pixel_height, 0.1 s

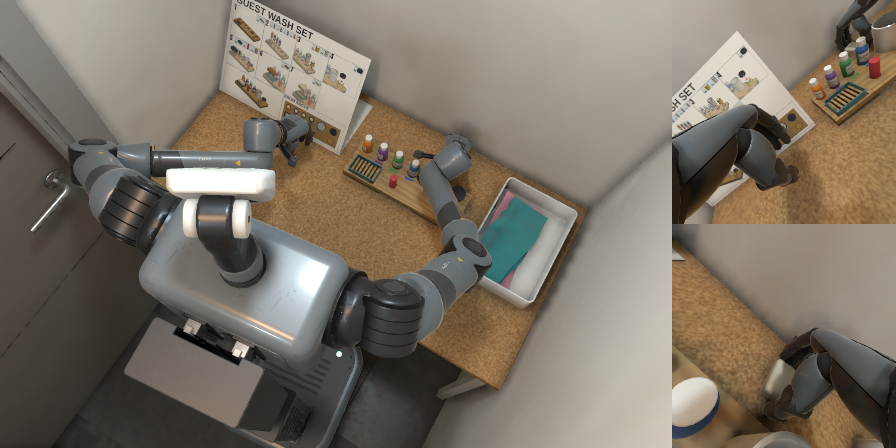R 311 1389 728, -1 100 0, 39 1 92, 69, tips 17 4 124, 27 89 125, 6 89 125, -16 90 121. L -96 1279 707, 0 100 -1, -58 -1 -82, 36, tips 17 -20 124, 26 -72 125, 6 -73 125, -15 -73 121. Base. Camera 1408, 0 93 36, 100 0 0

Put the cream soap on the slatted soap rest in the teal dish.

R445159019500500500492t500504500i500496500m500495500r500495500 L298146129500500500499t500500500i500500500m500500500r500500500 B500500500
